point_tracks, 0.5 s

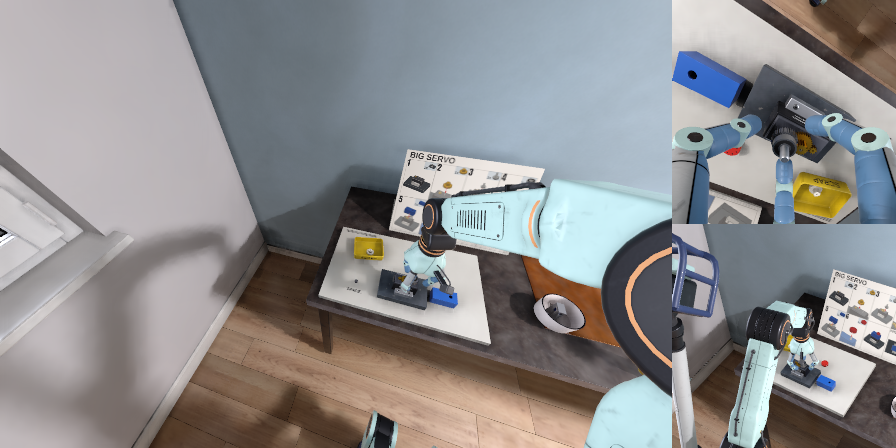R 218 154 625, 0 67 74, -96 -21 19, 49, tips 0 -33 147, 28 16 146, -28 16 147. Base. Camera 664, 0 -68 -74
0: (425.9, 253.7, 0.536)
1: (425.7, 281.4, 0.619)
2: (400.5, 275.1, 0.632)
3: (0.000, -0.033, 0.147)
4: (0.028, 0.016, 0.146)
5: (-0.028, 0.016, 0.147)
base: (0.000, 0.000, 0.000)

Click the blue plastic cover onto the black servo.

0: (429.5, 248.3, 0.520)
1: (429.4, 277.7, 0.602)
2: (402.2, 271.0, 0.615)
3: (0.000, -0.035, 0.147)
4: (0.030, 0.017, 0.146)
5: (-0.030, 0.018, 0.147)
